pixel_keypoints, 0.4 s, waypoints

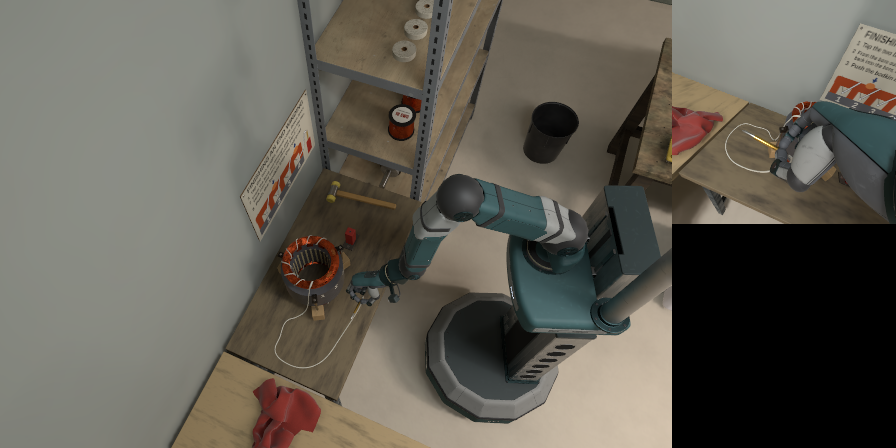R 68 233 1565, -16 76 63, -89 -39 25, 0, tips 18 35 106, 19 50 108, 7 44 64. Base. Camera 2517, -6 -47 -88

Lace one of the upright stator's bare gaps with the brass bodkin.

R556535518550578522542570523t500505498i501495497m500501499 B500500500
